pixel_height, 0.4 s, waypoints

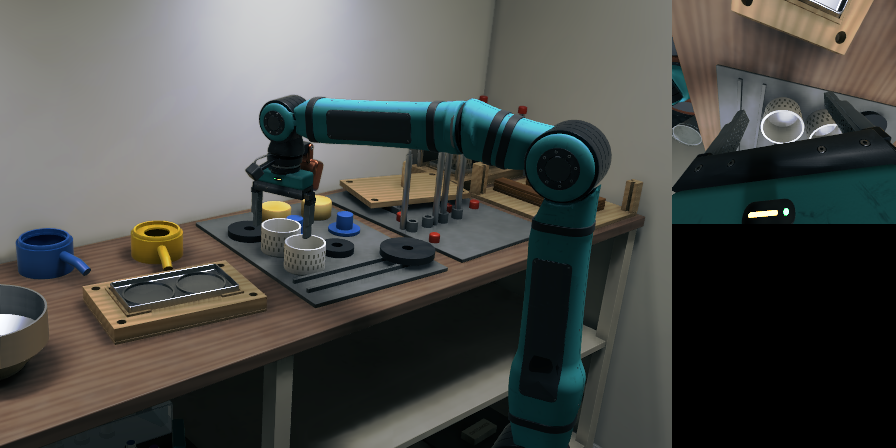R -74 624 1587, -1 100 0, -89 0 45, 106. Base. Camera 749, 2 36 93, 100 -6 0

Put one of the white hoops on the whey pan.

R305226104501482500500 B500500500
